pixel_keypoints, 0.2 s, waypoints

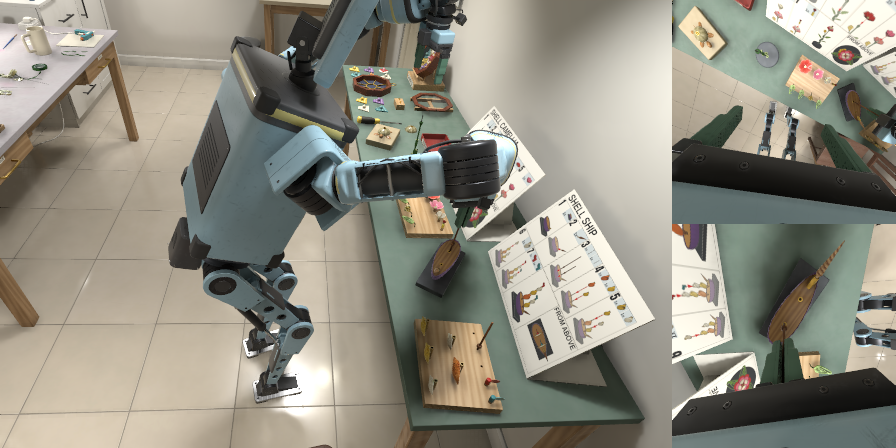R 338 -5 1126, -8 74 67, -97 9 -21, 4. L 263 -438 1194, -8 74 66, 33 65 -69, 110. Base. Camera 890, 8 -74 -66

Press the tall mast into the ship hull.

R635444505625496504620498506 L600205500
